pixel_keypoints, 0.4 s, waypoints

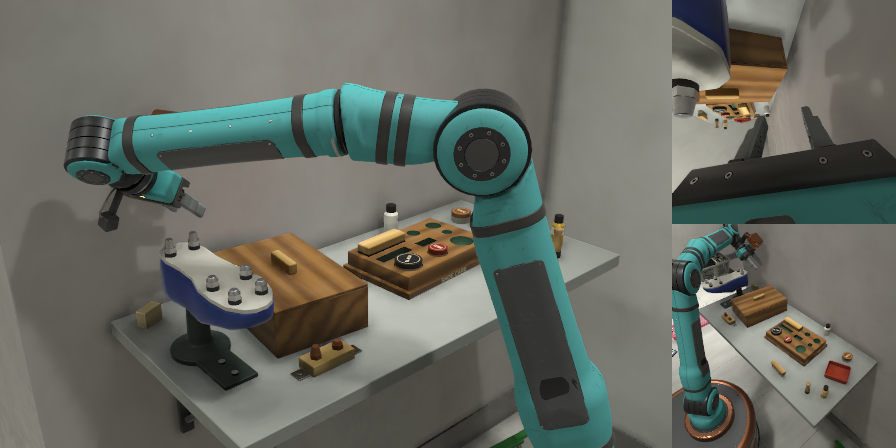R -260 -29 1218, 39 35 85, -87 -17 47, 48. Camera 640, -2 -92 -38

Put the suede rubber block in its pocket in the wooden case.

R256512483320542490289532488
